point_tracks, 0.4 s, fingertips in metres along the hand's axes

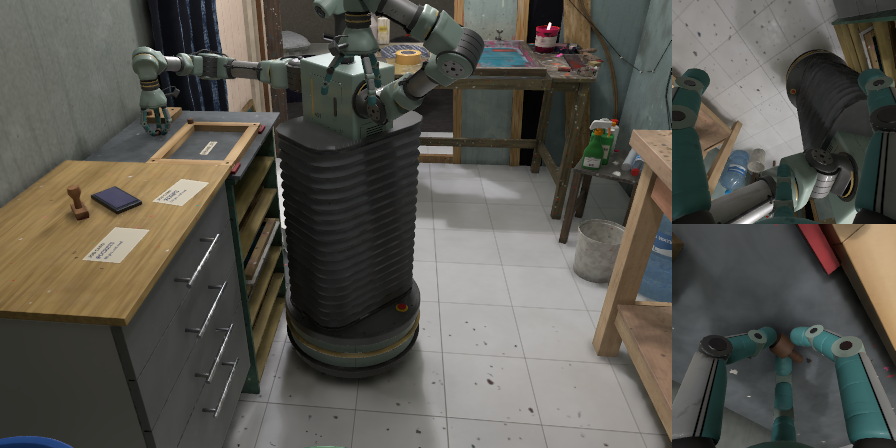R -616 -324 1886, 2 86 51, 23 49 -84, 19, tips 0 -17 146, 14 8 146, -17 9 146. L 54 -323 1313, 2 86 50, -99 -6 15, 142, tips 0 82 147, 71 -41 147, -71 -41 147. Base. Camera 1599, -2 -86 -51
0: (151.2, 96.1, 1.825)
1: (158.3, 128.0, 1.902)
2: (157.7, 131.8, 1.869)
3 thumb: (0.000, -0.017, 0.146)
4 index: (0.014, 0.008, 0.146)
5 middle: (-0.017, 0.009, 0.146)
10: (357.1, 38.3, 1.252)
11: (324.2, 88.7, 1.325)
12: (390.7, 90.4, 1.301)
13 thumb: (0.000, 0.082, 0.147)
14 index: (0.071, -0.041, 0.147)
15 middle: (-0.071, -0.041, 0.147)
base: (0.000, 0.000, 0.000)

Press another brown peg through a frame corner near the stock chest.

0: (151.2, 96.2, 1.825)
1: (158.4, 127.1, 1.911)
2: (157.5, 133.0, 1.861)
3 thumb: (0.000, -0.029, 0.146)
4 index: (0.023, 0.013, 0.146)
5 middle: (-0.027, 0.015, 0.146)
10: (357.0, 38.2, 1.253)
11: (324.1, 88.7, 1.325)
12: (390.6, 90.4, 1.301)
